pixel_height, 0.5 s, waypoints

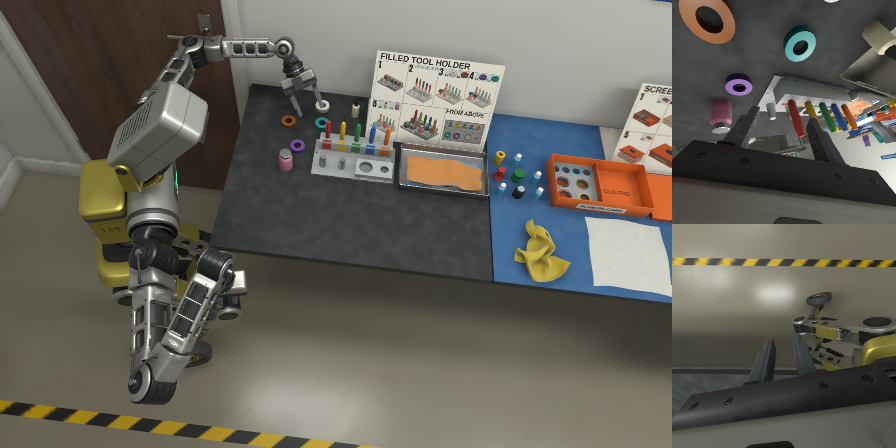R -203 1205 458, 0 100 0, -99 0 -13, 25. L -11 1263 1162, 41 76 -50, 91 -37 19, 66. Base. Camera 1387, 5 87 49, 100 -6 0

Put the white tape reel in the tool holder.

R226299182 L310103115551543494500 B500500500
